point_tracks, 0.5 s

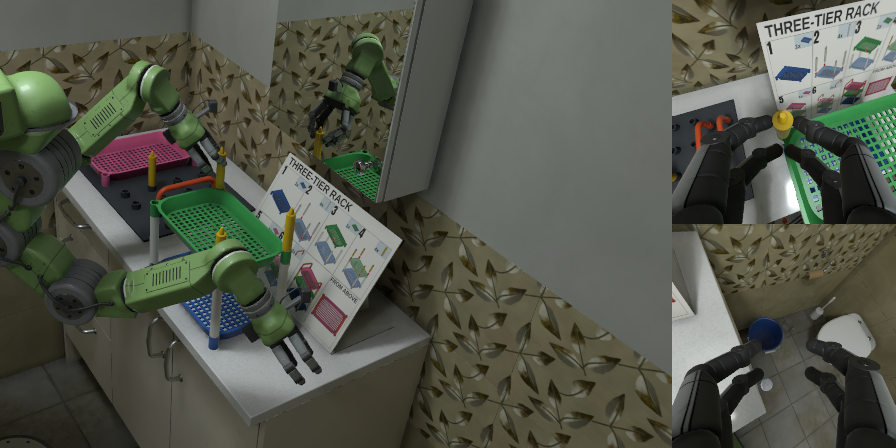R -61 267 1427, 49 77 41, 26 32 -91, 49, tips 19 -32 146, 18 33 147, -18 32 147, -18 -33 147. L -282 -143 1747, 45 62 65, 32 56 -76, 20, tips 19 17 145, 18 -20 146, -18 -8 145, -18 9 145. Base. Camera 1142, 14 -83 -54
0: (269.4, 318.2, 1.378)
1: (298.8, 354.6, 1.458)
2: (306.8, 372.4, 1.396)
3: (0.019, -0.032, 0.146)
4: (0.018, 0.033, 0.147)
5: (-0.018, 0.032, 0.147)
6: (-0.018, -0.033, 0.147)
10: (183.7, 125.4, 1.669)
11: (215.2, 166.0, 1.731)
12: (211.8, 157.3, 1.762)
13: (0.019, 0.017, 0.145)
14: (0.018, -0.020, 0.146)
15: (-0.018, -0.008, 0.145)
16: (-0.018, 0.009, 0.145)
base: (0.000, 0.000, 0.000)

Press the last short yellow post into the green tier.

0: (269.4, 318.1, 1.378)
1: (298.8, 354.5, 1.459)
2: (306.8, 372.4, 1.396)
4: (0.018, 0.032, 0.147)
10: (175.4, 115.6, 1.663)
11: (207.3, 157.4, 1.724)
12: (202.9, 147.2, 1.760)
13: (0.019, 0.022, 0.147)
14: (0.018, -0.022, 0.147)
15: (-0.018, -0.021, 0.146)
16: (-0.018, 0.022, 0.147)
